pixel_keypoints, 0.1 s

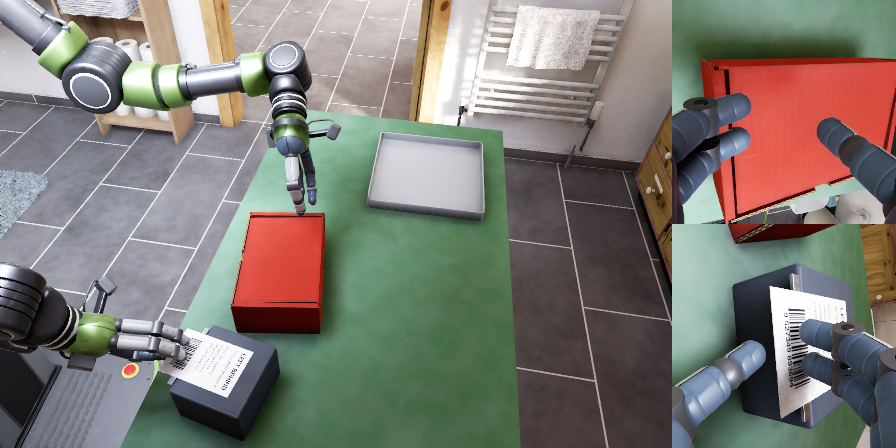R -239 186 752, 84 29 45, 54 -44 -72, 21, tips 0 -20 145, 12 18 147, -12 18 147. L -59 -41 907, 14 95 29, -10 31 -95, 40, tips 0 29 146, 12 -28 147, -12 -28 147. Base. Camera 737, 0 -71 -70

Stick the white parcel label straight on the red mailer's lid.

R253664499336691495343683503t500504500i500495500m500495500 L455364500t500499500i500499500m500500500 B500500500
